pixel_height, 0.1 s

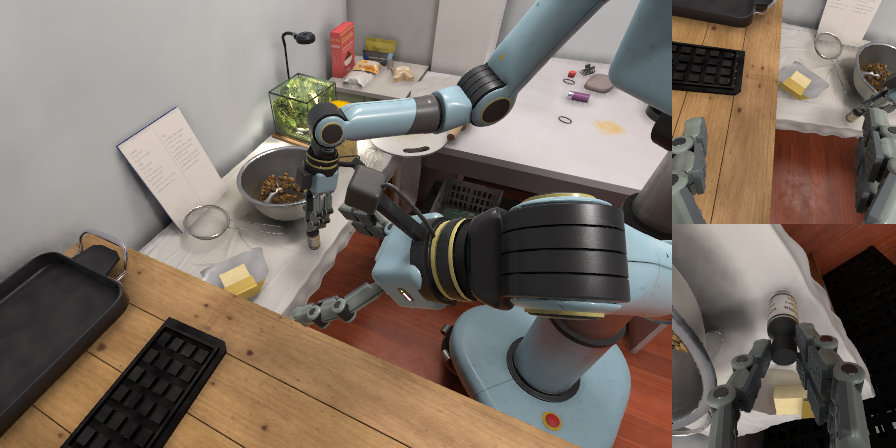R -83 589 588, -21 97 -13, 52 0 -86, 20. L -27 322 255, -70 56 44, 43 -16 89, 104. Camera 670, -4 71 70, 100 5 0

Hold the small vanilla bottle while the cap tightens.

R312221079500500500480 L325263349
